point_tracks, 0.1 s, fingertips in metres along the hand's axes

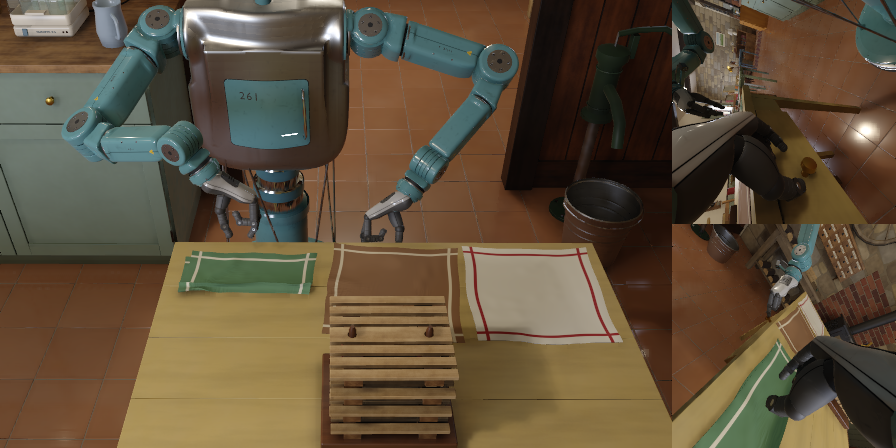R -199 17 1428, -1 91 40, 100 1 0, 16, tips 15 25 124, 15 69 125, 6 43 74. L 103 60 1569, 0 100 7, 100 0 0, 30, tips 15 -15 124, 15 -78 126, 7 -44 74. Base. Camera 1779, 0 -78 -62
0: (236.1, 176.6, 1.380)
1: (230.1, 231.0, 1.428)
2: (247.6, 231.2, 1.428)
3 thumb: (0.015, 0.025, 0.124)
4 index: (0.015, 0.069, 0.125)
5 middle: (0.006, 0.043, 0.074)
10: (380.8, 196.8, 1.561)
11: (391.4, 249.5, 1.569)
12: (369.3, 249.5, 1.569)
13 thumb: (0.015, -0.015, 0.124)
14 index: (0.015, -0.078, 0.126)
15 middle: (0.007, -0.044, 0.074)
base: (0.000, 0.000, 0.000)

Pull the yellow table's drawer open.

0: (236.1, 176.6, 1.380)
1: (230.0, 231.0, 1.428)
2: (247.7, 231.2, 1.428)
3 thumb: (0.015, 0.026, 0.124)
10: (381.0, 198.9, 1.560)
11: (391.7, 251.7, 1.568)
12: (369.6, 251.6, 1.568)
15 middle: (0.006, -0.044, 0.075)
